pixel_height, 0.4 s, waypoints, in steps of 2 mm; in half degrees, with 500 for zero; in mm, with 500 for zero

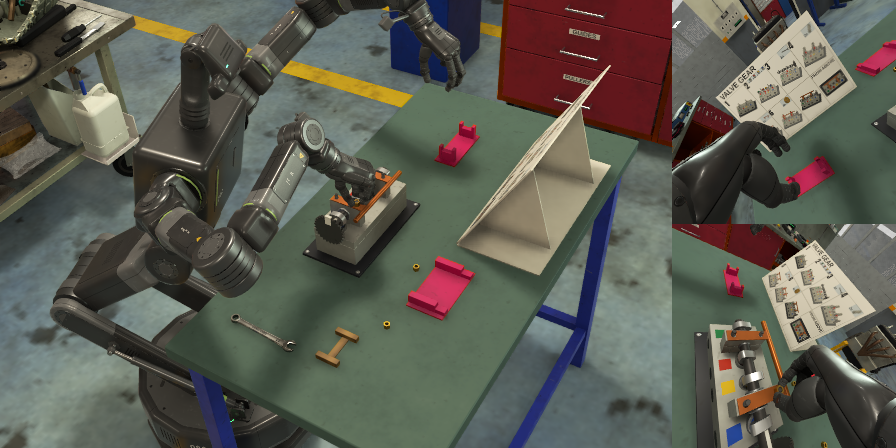R -38 1129 1335, -1 100 0, 98 1 21, 0, tips 15 36 124, 16 58 125, 6 44 66, -10 41 58, -21 40 53. L 165 1057 1663, 0 100 0, -82 0 58, 46, tips 14 -16 125, 24 -76 125, 6 -77 125, -10 -40 66, -21 -39 59. Camera 2119, -5 67 74, 100 7 0

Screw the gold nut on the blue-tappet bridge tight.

R356199495498607500500t502511496i502488496m500501497r499501498l500502498 L438080531500500500501t500500499i500500500m500500500r500500499l500500500
